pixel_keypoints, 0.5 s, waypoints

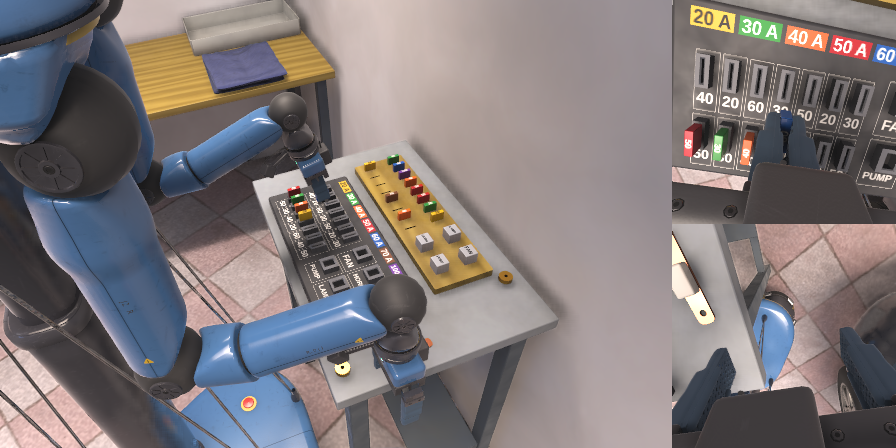R 97 265 788, 7 73 69, 34 63 -70, 94. L -32 -71 1093, 27 64 72, 34 63 -70, 8. Base. Camera 806, -7 -72 -69

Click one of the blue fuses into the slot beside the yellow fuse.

R559681500 L452425488472487490469479486 B500501500
